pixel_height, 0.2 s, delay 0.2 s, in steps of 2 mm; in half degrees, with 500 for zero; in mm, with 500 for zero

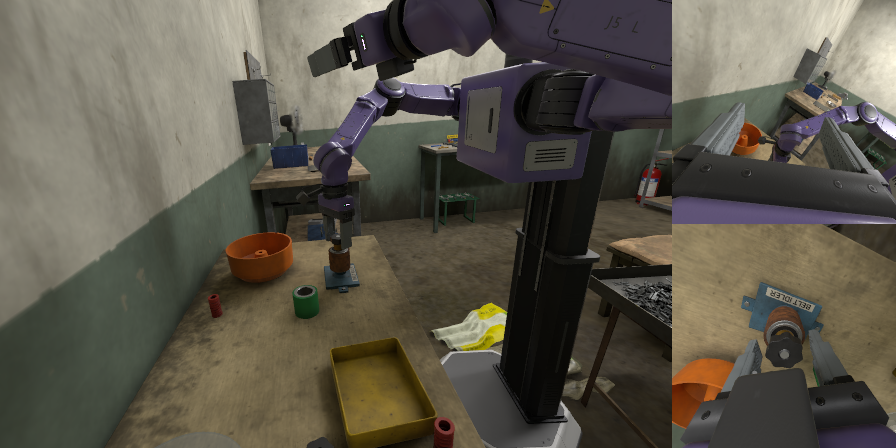R -17 331 782, 0 100 0, 59 0 -81, 62. L 19 -70 525, -52 7 85, 82 -23 53, 94. Camera 1246, -2 34 94, 100 7 0

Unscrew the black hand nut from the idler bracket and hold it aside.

R337239457500500500471 L345055658
